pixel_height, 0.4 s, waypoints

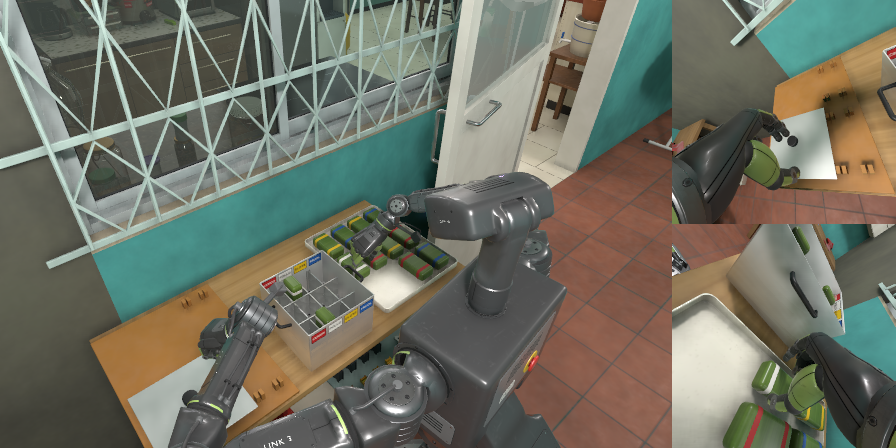R 77 1023 1089, -17 96 21, -77 0 -64, 38, tips 15 10 125, 15 83 125, 6 43 74, -10 40 66, -21 39 59. L -239 871 639, -1 100 1, 88 1 -47, 50, tips 15 -14 124, 24 -79 125, 7 -79 125, -10 -40 66, -22 -39 60. Base. Camera 1089, 0 62 78, 100 1 0

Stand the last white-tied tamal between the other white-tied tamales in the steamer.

R361271027500500500499t500500500i500500500m500500500r500500500l500500500 L228353218500500500499t500500500i500500500m500500500r500500500l501500499 B500500500
